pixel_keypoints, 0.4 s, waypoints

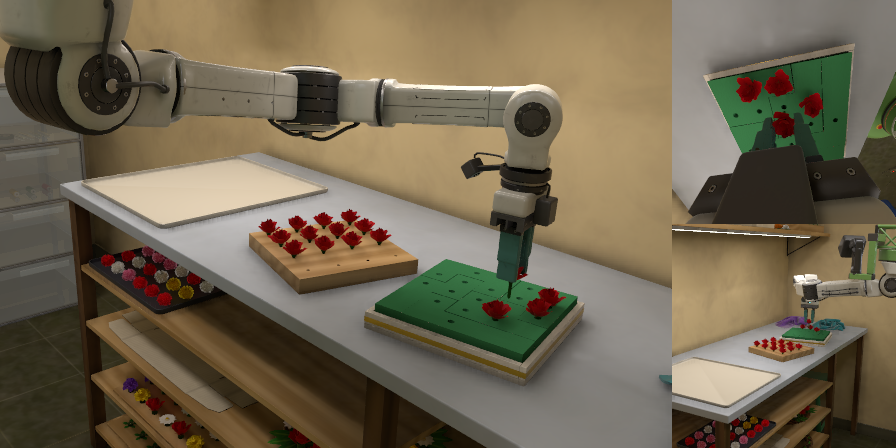R 257 64 993, -4 94 33, -59 25 -77, 28. Base. Camera 484, 4 -94 -33

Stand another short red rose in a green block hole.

R686448500680560499669573502
